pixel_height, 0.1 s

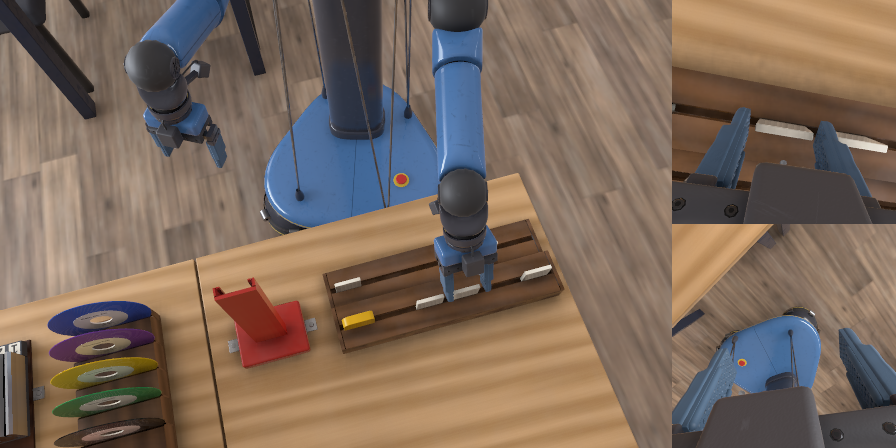R -329 904 538, -1 100 -8, -96 1 27, 94. L 158 1028 309, 11 91 -41, -97 0 -25, 59. Base. Camera 1107, -7 92 39, 100 8 0

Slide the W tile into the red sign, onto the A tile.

R193151203 L466288072 B500500500
